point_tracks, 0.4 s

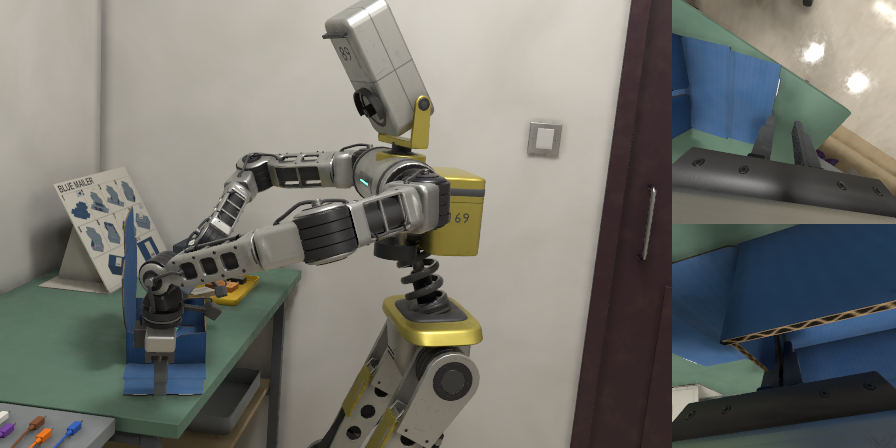R -400 204 1698, -61 79 6, 17 20 -97, 2. L -302 274 1322, -10 93 35, 15 37 -92, 24. Base. Camera 1376, 7 -98 -19
0: (186.6, 272.2, 1.691)
1: (154.6, 313.4, 1.709)
2: (154.0, 316.6, 1.687)
10: (161.1, 320.3, 1.279)
11: (159.0, 389.2, 1.301)
12: (160.5, 375.0, 1.342)
base: (0.000, 0.000, 0.000)

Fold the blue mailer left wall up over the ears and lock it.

0: (187.1, 273.1, 1.702)
1: (154.3, 314.9, 1.712)
2: (153.8, 317.1, 1.692)
10: (162.5, 329.4, 1.285)
11: (160.4, 392.0, 1.324)
12: (161.1, 384.9, 1.342)
